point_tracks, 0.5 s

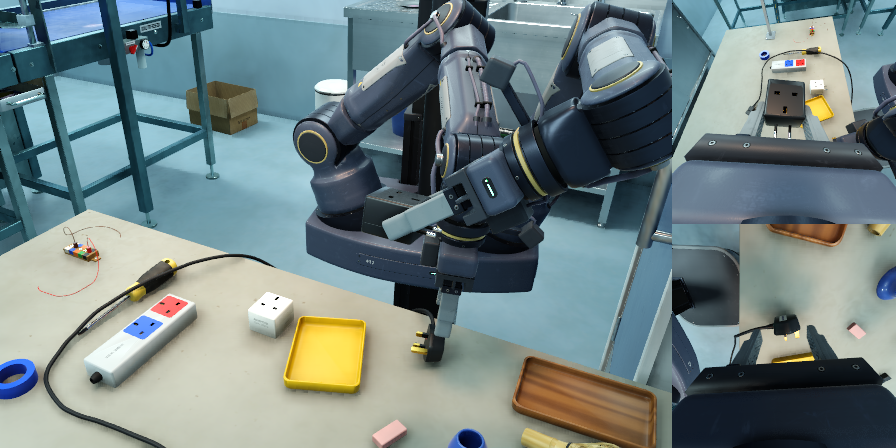R 151 123 809, -8 88 46, -19 44 -88, 64. L 73 -5 588, -77 37 52, 46 -25 85, 49. Camera 591, 0 -87 -50
0: (458.7, 236.2, 0.754)
1: (443.8, 294.5, 0.846)
2: (442.3, 329.2, 0.772)
10: (516.9, 168.7, 0.525)
11: (418.6, 210.6, 0.617)
12: (394.2, 227.1, 0.558)

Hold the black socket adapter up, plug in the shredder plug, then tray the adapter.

0: (482.8, 246.9, 0.745)
1: (459.0, 301.0, 0.841)
2: (463.1, 339.1, 0.768)
10: (516.4, 168.4, 0.525)
11: (416.7, 211.3, 0.613)
12: (395.7, 225.4, 0.562)
